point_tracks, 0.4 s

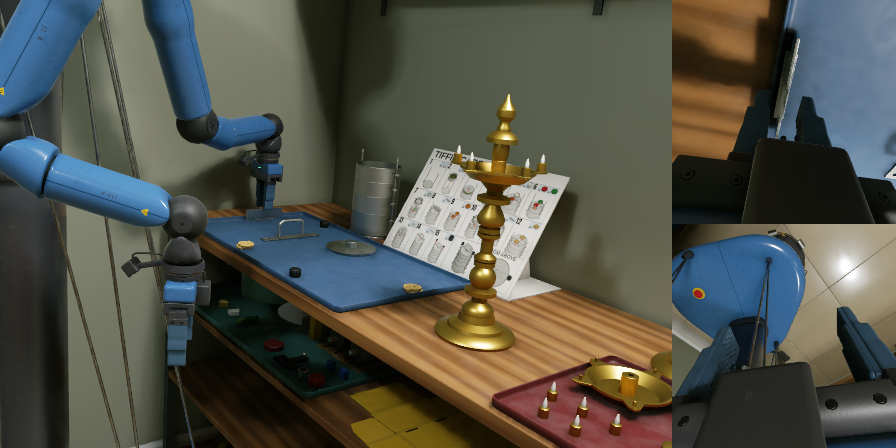R -266 207 1133, -9 97 23, 11 24 -96, 94. L -207 -58 1917, -9 97 24, 60 24 -76, 28. Base. Camera 1308, 8 -97 -24
0: (181.7, 277.3, 1.105)
1: (183.1, 330.6, 1.188)
2: (175.3, 358.5, 1.078)
10: (266.3, 161.9, 1.888)
11: (267.9, 204.7, 1.899)
12: (259.4, 201.1, 1.935)
base: (0.000, 0.000, 0.000)

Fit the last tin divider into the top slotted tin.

0: (181.6, 277.4, 1.105)
1: (183.0, 330.7, 1.188)
2: (175.2, 358.6, 1.078)
10: (265.7, 167.5, 1.891)
11: (267.4, 210.2, 1.902)
12: (258.9, 206.5, 1.938)
